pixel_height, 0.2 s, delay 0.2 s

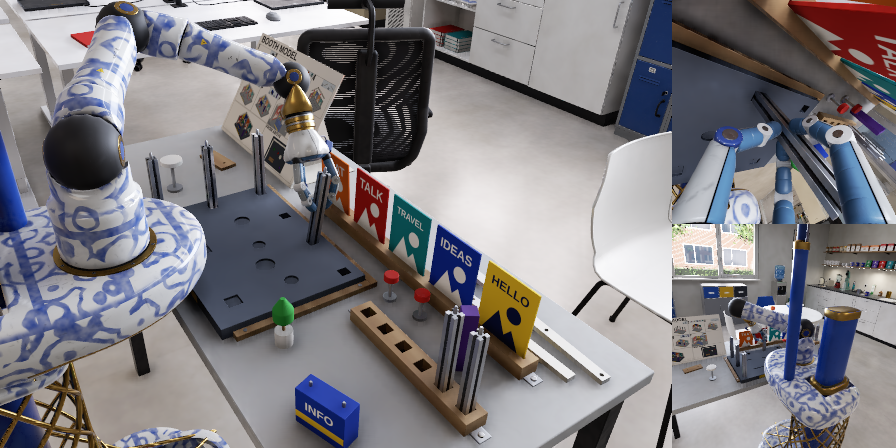R -27 623 1051, 21 84 -49, 48 -53 -70, 13, tips 0 -12 144, 15 7 145, -14 7 145. Base. Camera 735, 1 54 84, 100 -2 0

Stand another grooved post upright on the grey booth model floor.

R312205107498500491487t500502499i474496485m525496486
